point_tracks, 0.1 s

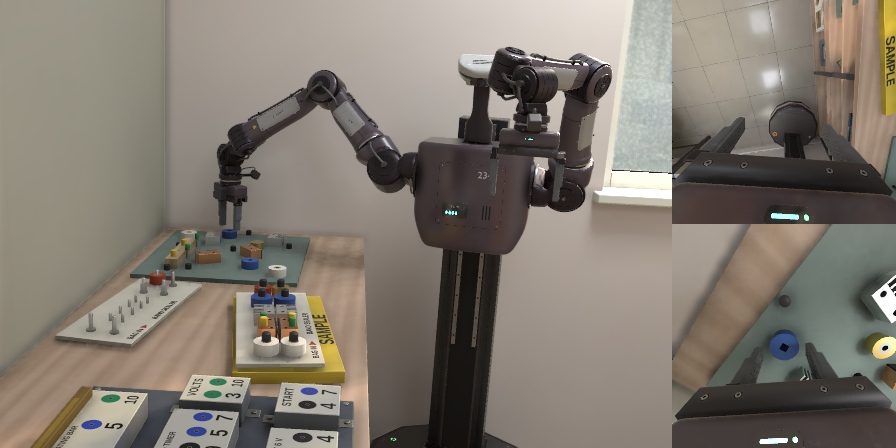R -320 -1 2233, -5 97 22, 69 19 -70, 61. L 371 -63 1463, -5 97 22, -96 -11 26, 110. Base. Camera 560, 5 -97 -22
0: (229.4, 183.2, 2.207)
1: (220.9, 220.0, 2.261)
2: (236.7, 225.1, 2.205)
10: (529.3, 130.0, 1.437)
11: (489.5, 187.9, 1.481)
12: (557.1, 194.1, 1.446)
base: (0.000, 0.000, 0.000)

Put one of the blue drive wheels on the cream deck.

0: (229.2, 189.9, 2.211)
1: (220.7, 226.4, 2.265)
2: (236.5, 231.7, 2.209)
10: (529.2, 129.9, 1.437)
11: (489.4, 187.8, 1.481)
12: (556.9, 194.1, 1.446)
